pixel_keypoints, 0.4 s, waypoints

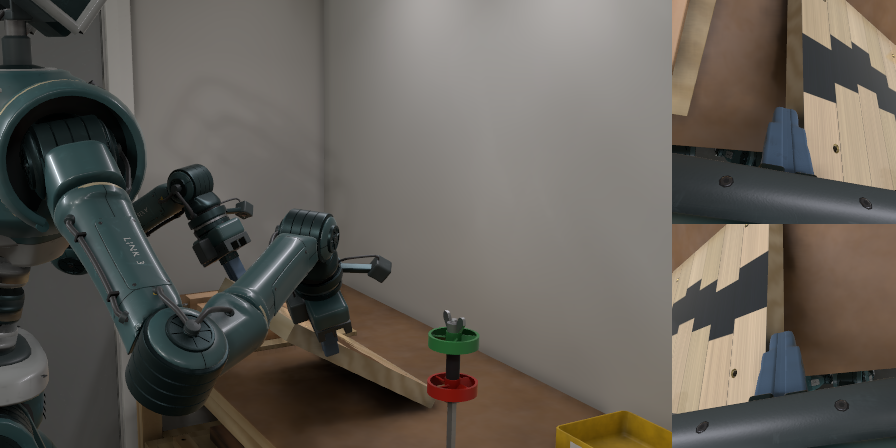R -9 169 1284, 12 75 65, 32 60 -74, 0. L -150 117 1555, 47 89 -2, 49 -27 -82, 0. Base. Camera 549, 0 -98 -20

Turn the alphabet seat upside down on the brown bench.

R471656515479726519484745517 L375563499412655495408658495 B500500500
